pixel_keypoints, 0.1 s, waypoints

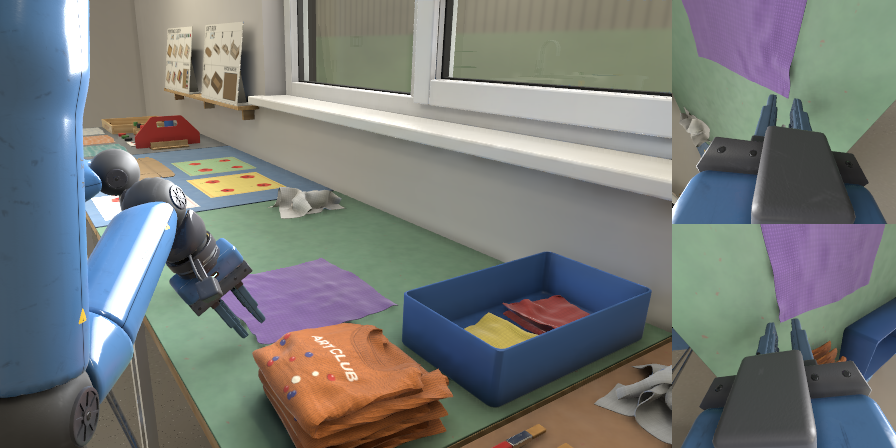R -130 142 786, 43 73 53, 73 -63 27, 22. L -257 79 975, 43 73 53, -72 63 -27, 22. Base. Camera 1209, 0 -95 -32

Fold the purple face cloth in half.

R365558502399658501423626502 L320491501349575500370550501 B500501500
